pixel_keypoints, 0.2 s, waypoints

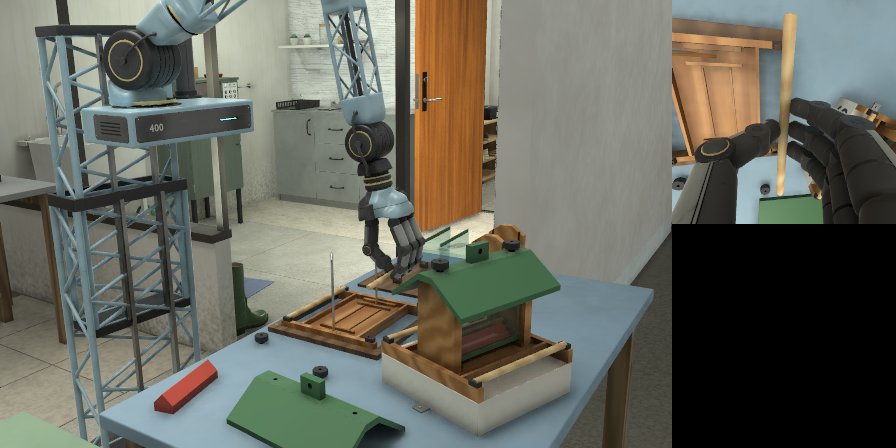R 129 93 1488, 21 97 15, 80 -8 -59, 5, tips 0 -16 175, 30 13 177, 0 13 178, -30 13 177. Base. Camera 609, -3 -97 -25

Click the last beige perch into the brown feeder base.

R546521504554600502561599505t500530483i500485494m500484494r500485494 B500500500
